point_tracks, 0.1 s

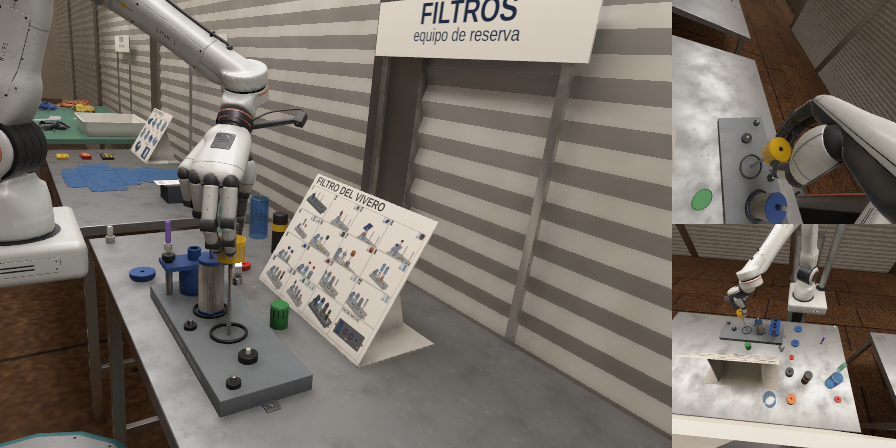R -185 25 851, -7 95 29, -13 28 -95, 38, tips 22 36 176, 34 97 178, 9 94 177, -14 60 80, -31 59 73. Base. Camera 507, 9 -95 -29
0: (229.4, 169.1, 0.817)
1: (234.0, 232.2, 0.879)
2: (222.6, 242.5, 0.824)
3: (0.022, 0.036, 0.176)
4: (0.034, 0.097, 0.178)
5: (0.009, 0.094, 0.177)
6: (-0.014, 0.060, 0.080)
7: (-0.031, 0.059, 0.073)
base: (0.000, 0.000, 0.000)

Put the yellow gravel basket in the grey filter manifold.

0: (229.1, 171.1, 0.818)
1: (232.4, 235.3, 0.874)
2: (223.9, 242.9, 0.832)
3: (0.023, 0.053, 0.172)
4: (0.033, 0.086, 0.175)
5: (0.009, 0.087, 0.175)
6: (-0.015, 0.060, 0.079)
7: (-0.030, 0.059, 0.073)
